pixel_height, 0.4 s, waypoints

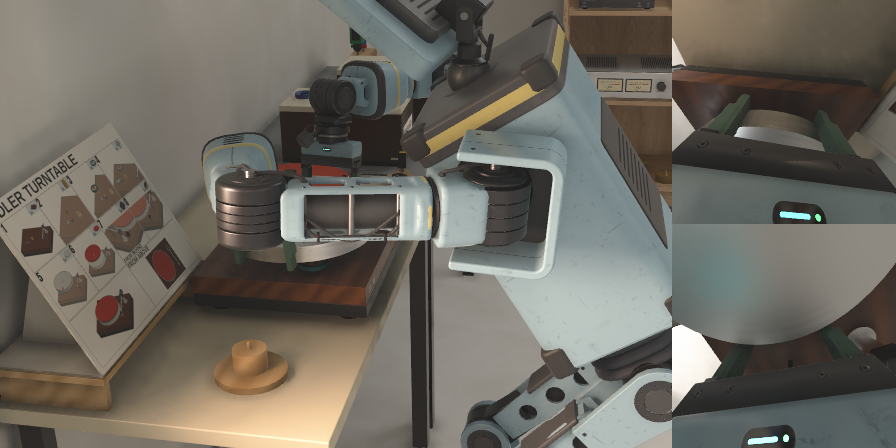R -45 743 1887, -7 98 -17, -92 1 40, 91. L -158 745 1623, 8 98 17, -92 1 38, 90. Base. Camera 856, -2 39 92, 100 5 0

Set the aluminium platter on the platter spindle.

R329203107497500502499 L267259106503499499499
